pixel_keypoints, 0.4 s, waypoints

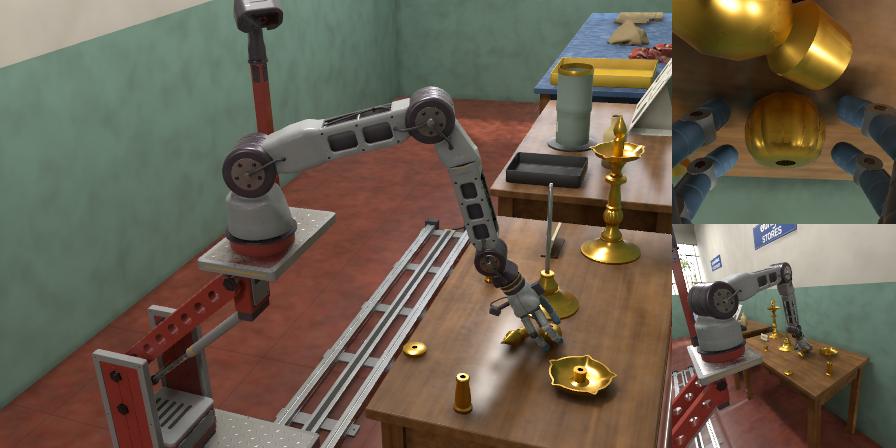R 525 266 1941, 62 75 22, 18 -41 89, 70, tips 18 -43 147, 18 43 147, -18 43 147, -18 -43 147. Base. Camera 1844, -7 -91 -41

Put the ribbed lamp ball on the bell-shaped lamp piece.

R684607500713673502711647498t500505500i500495500m500495500r500505500 B500500500
